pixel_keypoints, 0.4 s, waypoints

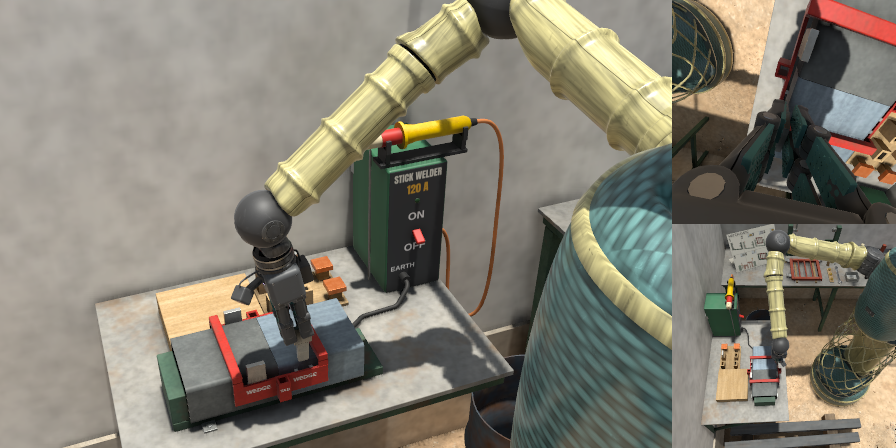R -68 174 1318, 18 79 59, -36 -50 79, 9. Base. Camera 1049, -1 -84 -55

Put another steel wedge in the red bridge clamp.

R443576503460661506457651501 B500500500
